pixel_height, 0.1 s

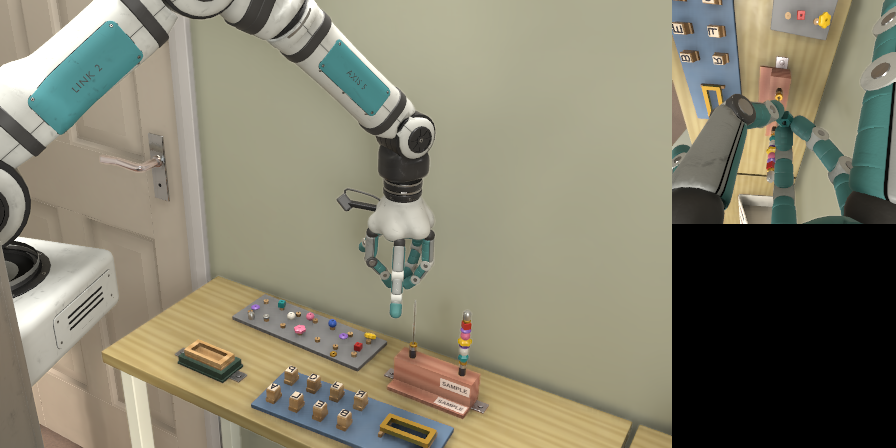R 102 640 1097, 0 100 1, 98 0 19, 12, tips 0 -14 146, 104 -34 137, 9 12 146, -8 11 147, -104 -33 137. Base. Camera 832, 0 44 90, 100 0 0

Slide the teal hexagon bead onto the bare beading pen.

R413283193499506500488t500505497i500500500m498497498r503496498l500500500 B500500500
